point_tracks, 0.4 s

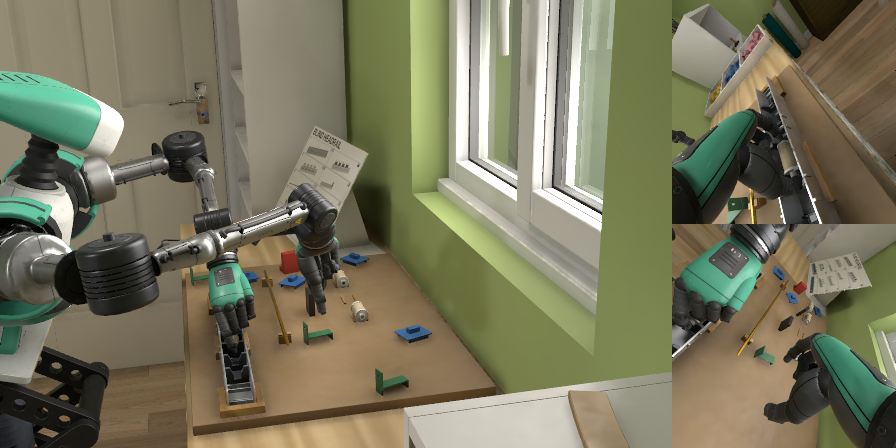R -32 129 1433, 19 93 32, -18 -28 94, 44, tips 15 6 125, 15 87 125, 6 44 74, -10 40 66, -21 39 60. L -191 213 1490, 17 94 30, -19 -26 95, 38, tips 15 -10 124, 15 -80 125, 6 -45 63, -10 -42 56, -22 -42 51. Base. Camera 686, -4 -95 -30
0: (302.8, 233.2, 1.395)
1: (319.5, 303.3, 1.402)
2: (313.8, 289.8, 1.463)
3: (0.015, 0.006, 0.125)
4: (0.015, 0.087, 0.125)
5: (0.006, 0.044, 0.074)
6: (-0.010, 0.040, 0.066)
7: (-0.021, 0.039, 0.060)
10: (216.3, 279.3, 1.455)
11: (229.5, 333.5, 1.518)
12: (231.7, 346.1, 1.463)
13: (0.015, -0.010, 0.124)
14: (0.015, -0.080, 0.125)
15: (0.006, -0.045, 0.063)
16: (-0.010, -0.042, 0.056)
17: (-0.022, -0.042, 0.051)
base: (0.000, 0.000, 0.000)

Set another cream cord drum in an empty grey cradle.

0: (327.8, 215.4, 1.492)
1: (343.8, 280.9, 1.500)
2: (337.7, 269.0, 1.560)
3: (0.015, 0.007, 0.124)
5: (0.006, 0.044, 0.075)
6: (-0.010, 0.040, 0.067)
7: (-0.021, 0.039, 0.059)
10: (215.6, 260.4, 1.448)
11: (228.8, 315.0, 1.514)
12: (231.1, 328.3, 1.453)
13: (0.015, -0.006, 0.124)
14: (0.015, -0.088, 0.126)
15: (0.006, -0.044, 0.072)
16: (-0.010, -0.041, 0.062)
17: (-0.021, -0.040, 0.057)
